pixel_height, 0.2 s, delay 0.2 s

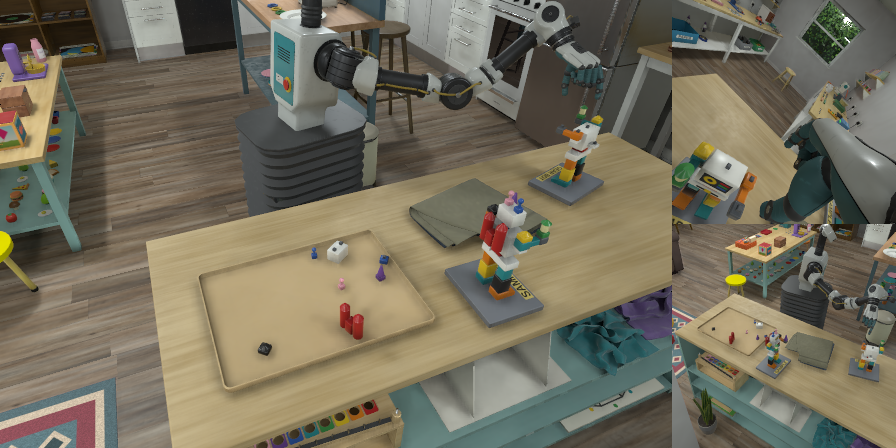R 675 516 1240, 13 98 -17, 59 -21 -78, 52, tips 15 1 124, 15 93 126, 6 44 74, -10 40 66, -22 39 59. Base. Camera 833, 0 62 79, 100 1 0

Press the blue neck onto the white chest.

R577119251509501500499t500500500i500500500m499500500r500500500l500500500 B500500500
